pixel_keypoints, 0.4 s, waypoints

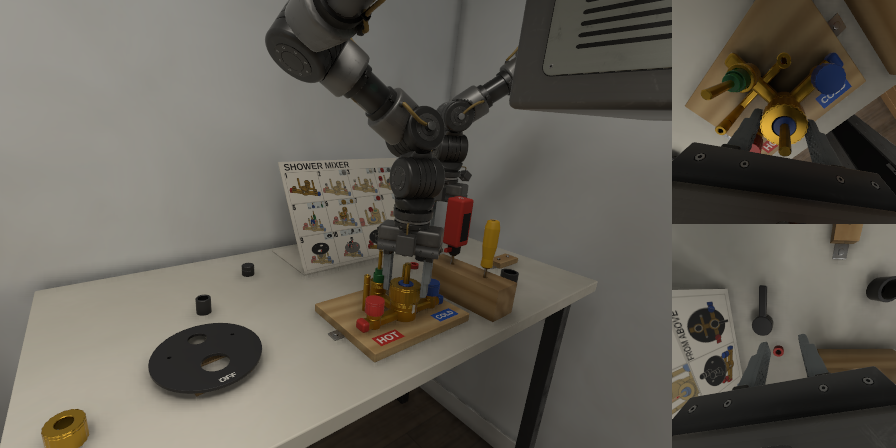R 282 5 979, -4 96 29, 75 22 -62, 40. L 133 119 688, -4 96 28, 91 15 -38, 59. Base. Camera 386, 4 -96 -29

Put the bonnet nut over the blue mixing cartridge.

R607436501592498501612505501 L575503502577605473560580528 B500500500
